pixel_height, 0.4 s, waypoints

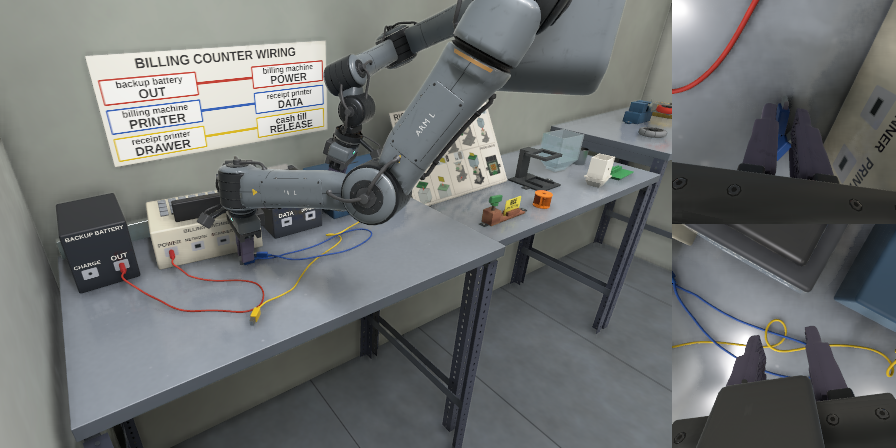R -14 419 1011, -28 95 10, 36 1 93, 40. L -222 529 862, -8 99 14, -49 -16 86, 16. Base. Camera 560, -1 46 89, 100 1 0

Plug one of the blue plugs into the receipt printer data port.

R332185141 L248261017500500500500 B500500500
